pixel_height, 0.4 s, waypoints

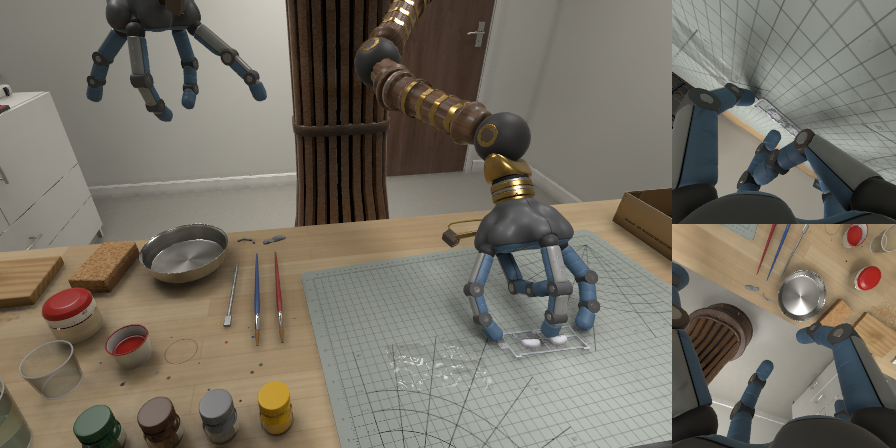R -261 161 623, 2 100 -2, -99 2 13, 195, tips 0 -141 158, 37 0 179, 0 140 161, -37 0 179. L 287 411 381, 10 72 -68, -10 69 72, 0, tips 0 -34 122, 67 0 179, 0 -20 179, -67 0 179. Camera 434, 0 54 84, 100 1 0

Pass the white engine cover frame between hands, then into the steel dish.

R175103272500500500500t500500500i500500500m500500500r500500500 L538323021t500500500i500500499m500500500r500500500
